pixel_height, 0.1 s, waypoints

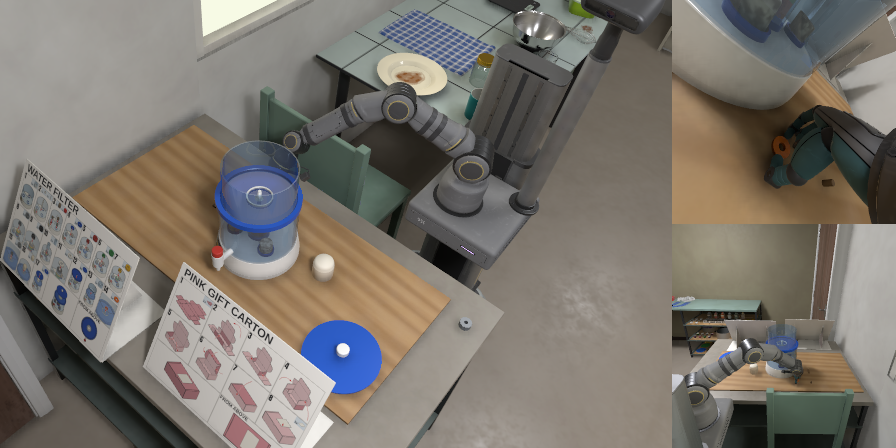R -66 1311 1207, 0 100 0, -85 0 -53, 16, tips 14 19 90, 15 58 90, 5 37 57. Base. Camera 1317, 9 75 66, 99 -11 0

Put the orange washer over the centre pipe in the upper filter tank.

R263202005499500500496t500503500i500497500m500500498 B501500500
